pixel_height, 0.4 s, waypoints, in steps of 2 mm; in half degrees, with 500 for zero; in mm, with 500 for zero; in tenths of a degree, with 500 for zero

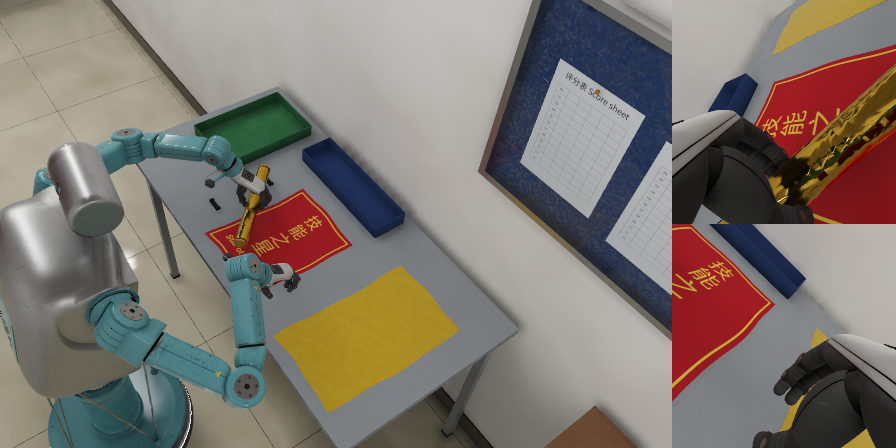R -83 1442 957, 0 100 0, 83 0 55, 40, tips 15 20 124, 21 74 125, 4 75 125. L -182 1472 1292, -1 100 0, -99 -1 15, 32, tips 15 -22 124, 21 -69 125, 4 -69 125. Base. Camera 2324, 4 77 64, 100 -5 0

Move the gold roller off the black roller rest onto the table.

R278289441500500500501t500500500i500501500m500500500 L260224418500448500485t503480495i499514496m500507498 B500500500
